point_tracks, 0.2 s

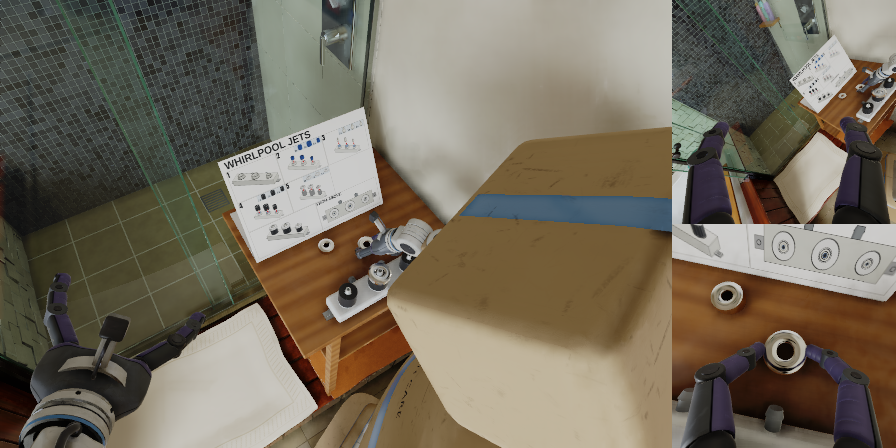R 86 57 1189, -40 11 91, 75 -53 39, 45, tips 0 -30 146, 0 32 146. L -231 90 480, -13 -44 89, 89 35 30, 126, tips 0 75 146, 0 -74 147. Base. Camera 1036, 3 -57 -82
0: (388.0, 240.2, 1.080)
1: (357.4, 249.8, 1.176)
2: (374.3, 237.0, 1.202)
3: (0.000, -0.030, 0.146)
4: (0.000, 0.032, 0.146)
10: (89.6, 385.8, 0.373)
11: (194.3, 321.0, 0.502)
12: (60.3, 283.0, 0.458)
13: (0.000, 0.075, 0.146)
14: (0.000, -0.074, 0.147)
base: (0.000, 0.000, 0.000)

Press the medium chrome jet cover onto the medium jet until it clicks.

0: (389.6, 235.0, 1.042)
1: (359.7, 244.1, 1.141)
2: (372.8, 233.9, 1.161)
3: (0.000, 0.001, 0.133)
4: (0.000, -0.012, 0.126)
10: (90.0, 386.0, 0.373)
11: (194.6, 321.2, 0.502)
12: (60.5, 283.0, 0.458)
